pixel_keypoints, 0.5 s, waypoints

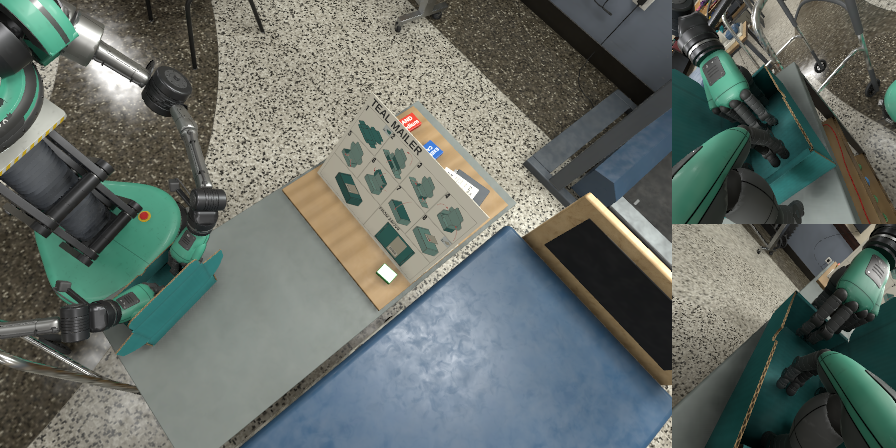R -470 204 1077, -5 43 90, 69 -64 34, 49, tips 16 15 124, 24 78 125, 6 79 126, -10 40 66, -21 39 59. L -370 84 1111, -4 37 93, 63 -71 31, 50, tips 15 -22 124, 24 -88 125, 7 -85 125, -10 -41 66, -22 -39 59. Base. Camera 1141, 12 -37 -92

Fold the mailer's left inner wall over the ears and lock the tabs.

R293601498299637497324605499t497499500i501503500m500500499r500500500l500500500 L343525501363537499346564499t500496500i500501500m500500500r500501501l500500500 B500500500
